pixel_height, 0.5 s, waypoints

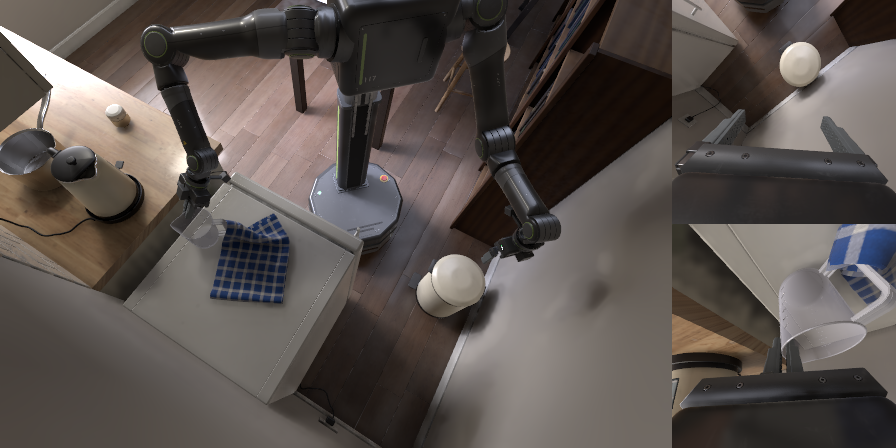R -449 989 466, -43 81 -40, 61 -7 -79, 5. L 519 996 336, 0 100 0, 97 0 25, 110. Camera 1103, 1 92 40, 100 -1 0

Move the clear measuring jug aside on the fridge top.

R163214140500500499501 L503254107
